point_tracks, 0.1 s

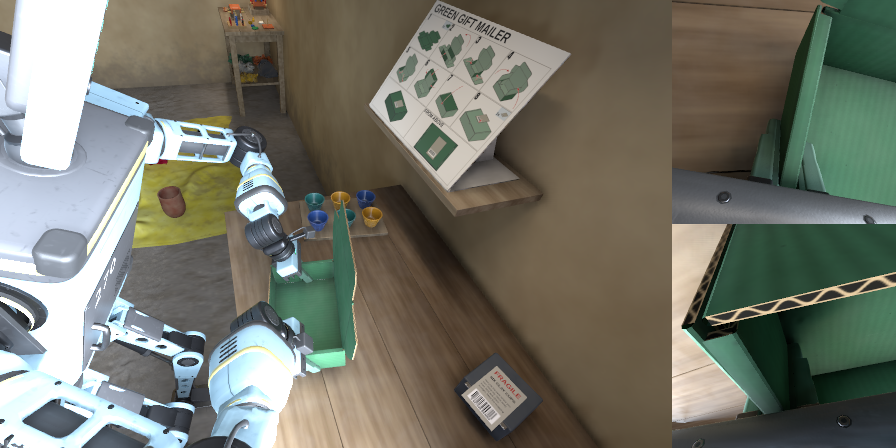R -50 315 737, 46 61 64, -11 -68 72, 9. L -80 146 920, 44 62 65, 10 69 -72, 9. Base. Camera 1553, 6 -72 -69
0: (282.6, 343.1, 0.660)
1: (313.2, 369.3, 0.727)
2: (312.5, 356.6, 0.748)
10: (283.4, 251.0, 0.841)
11: (306.8, 279.1, 0.909)
12: (306.4, 270.9, 0.930)
base: (0.000, 0.000, 0.000)

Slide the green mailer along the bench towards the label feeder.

0: (282.3, 343.5, 0.658)
1: (312.8, 367.0, 0.730)
2: (312.2, 358.2, 0.744)
10: (283.9, 251.1, 0.842)
11: (307.3, 277.4, 0.915)
12: (307.0, 271.7, 0.929)
